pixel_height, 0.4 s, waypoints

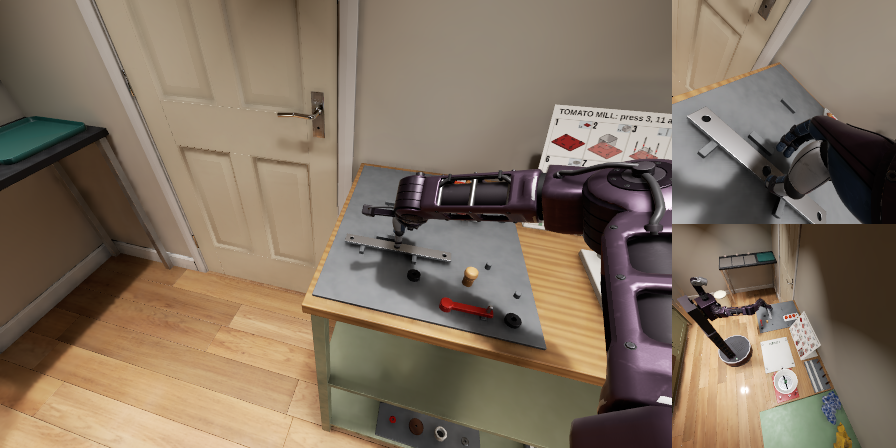R 141 474 503, 0 100 0, 24 0 97, 32, tips 12 17 104, 20 61 105, 6 62 105, -8 34 55, -18 33 50. Base. Head -14 41. Camera 529, 0 66 75, 100 0 0

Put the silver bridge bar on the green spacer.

R396244027500504500499t500500500i500500500m500500500r500500500l500500500 B500500500
